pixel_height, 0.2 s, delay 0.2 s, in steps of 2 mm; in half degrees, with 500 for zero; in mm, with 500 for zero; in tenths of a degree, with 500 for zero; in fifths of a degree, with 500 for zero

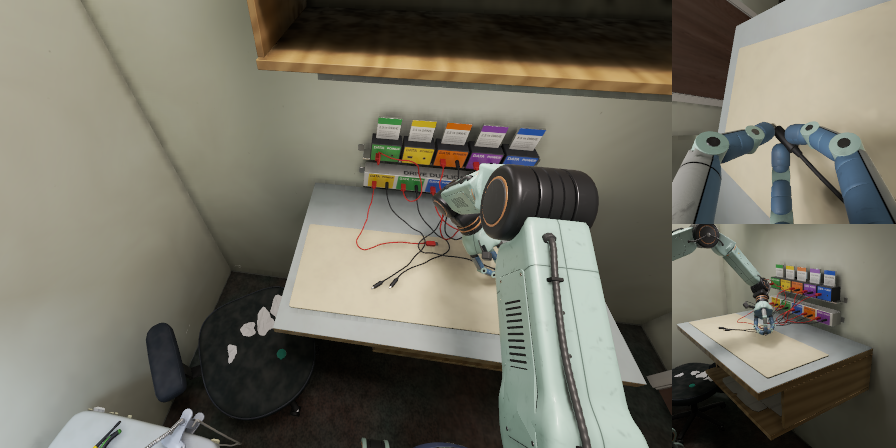R 455 666 396, 62 64 -45, -52 77 37, 11, tips 0 -19 147, 11 3 145, -10 2 143. Base. Head 8 50. Camera 1554, 0 77 64, 100 0 0

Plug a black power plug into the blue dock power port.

R500269444500500500498t500500500i479493488m519495488 B500500500
